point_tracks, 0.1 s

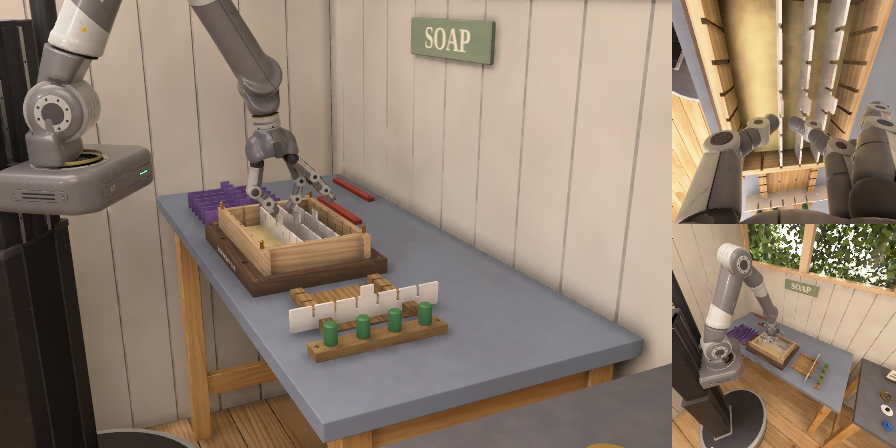R -122 -43 1577, 14 93 35, 92 -25 29, 11, tips 0 -18 176, 30 111 168, 0 16 178, -30 106 171. Base. Camera 575, -2 -95 -31
0: (271.0, 151.5, 1.536)
1: (273.4, 205.3, 1.573)
2: (286.7, 202.0, 1.582)
3: (0.000, -0.018, 0.176)
4: (0.030, 0.111, 0.168)
5: (0.000, 0.016, 0.178)
6: (-0.030, 0.106, 0.171)
base: (0.000, 0.000, 0.000)

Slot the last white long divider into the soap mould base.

0: (279.1, 148.7, 1.500)
1: (280.2, 204.0, 1.537)
2: (295.4, 201.1, 1.541)
3: (0.000, -0.019, 0.176)
4: (0.030, 0.118, 0.163)
5: (0.000, 0.017, 0.178)
6: (-0.030, 0.121, 0.160)
